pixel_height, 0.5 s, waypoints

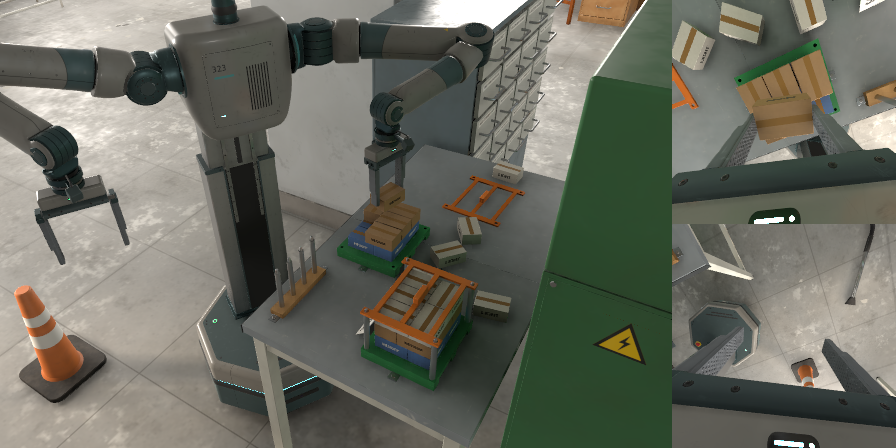R -581 787 969, 0 100 0, -90 0 -43, 128. L 104 892 1292, 1 100 0, -75 1 -67, 83. Base. Camera 1070, -3 61 79, 100 4 0

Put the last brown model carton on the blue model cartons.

R093247282500500500500 L358209150500471501490 B500500500
